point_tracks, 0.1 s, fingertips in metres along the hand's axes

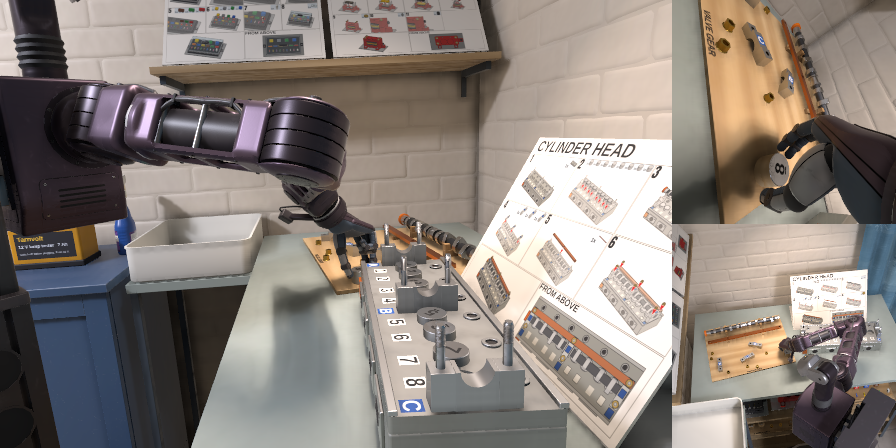R 44 84 836, 25 97 3, 65 -19 73, 44, tips 12 11 104, 20 68 105, 5 67 105, -9 34 55, -18 33 50. Base. Camera 294, -5 -98 -21
0: (342.5, 206.3, 0.832)
1: (347.4, 271.6, 0.813)
2: (368.1, 262.7, 0.860)
3 thumb: (0.012, 0.011, 0.104)
4 index: (0.020, 0.068, 0.105)
5 middle: (0.005, 0.067, 0.105)
6 ring: (-0.009, 0.034, 0.055)
7 little: (-0.018, 0.033, 0.050)
base: (0.000, 0.000, 0.000)

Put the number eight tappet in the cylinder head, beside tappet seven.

0: (342.5, 206.2, 0.832)
1: (348.4, 271.2, 0.815)
2: (367.2, 263.0, 0.858)
3 thumb: (0.013, 0.016, 0.104)
4 index: (0.020, 0.063, 0.105)
5 middle: (0.005, 0.062, 0.105)
